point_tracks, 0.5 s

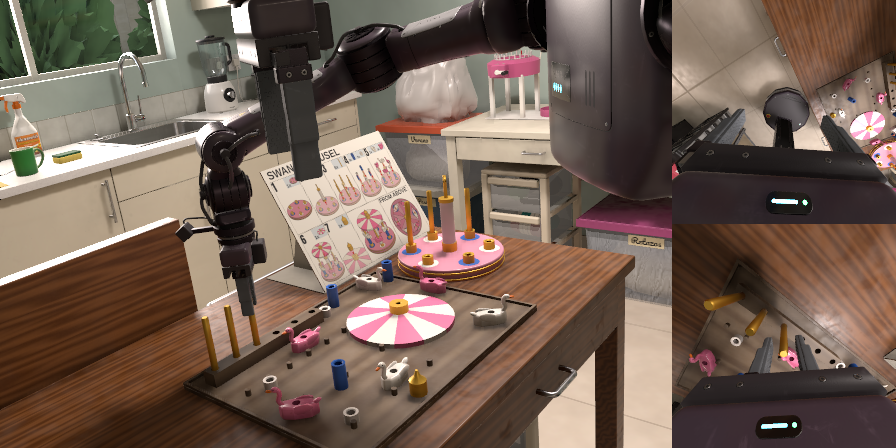R -153 140 1159, 13 94 31, -2 -31 95, 32. L -38 -61 549, 13 94 31, -26 -27 93, 110. Base. Camera 586, -13 -94 -31
0: (235.9, 238.8, 1.122)
1: (246.3, 308.9, 1.135)
2: (249.4, 296.5, 1.184)
10: (266.8, -1.5, 0.512)
11: (276.1, 137.8, 0.610)
12: (307.2, 163.5, 0.489)
base: (0.000, 0.000, 0.000)

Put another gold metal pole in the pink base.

0: (238.0, 248.2, 1.127)
1: (249.2, 313.9, 1.154)
2: (250.3, 309.0, 1.173)
10: (267.0, -1.6, 0.512)
11: (276.2, 137.8, 0.609)
12: (307.5, 163.5, 0.489)
